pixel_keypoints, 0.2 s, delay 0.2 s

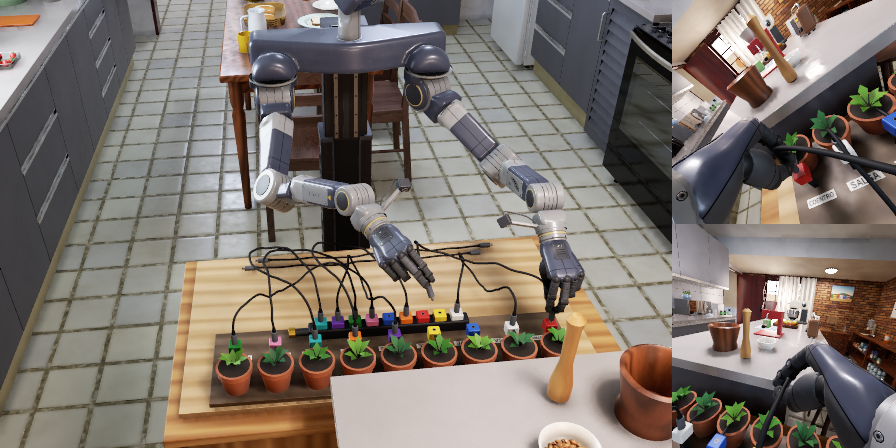R 182 112 1380, 62 77 10, 1 12 -99, 0, tips 15 39 124, 23 49 125, 7 56 126, -10 42 58, -22 41 52. L 466 176 1471, 2 93 36, -13 -35 93, 0, tips 16 -39 123, 23 -49 125, 7 -55 126, -10 -42 58, -22 -41 53. Base. Camera 1125, -2 -83 -56

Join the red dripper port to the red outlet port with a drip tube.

R552512500588579500589582500t500508497i500499499m499496498r500500500l500500500 L718552507711624507715630507t500492498i499503499m499507497r499499498l500499499 B500500500
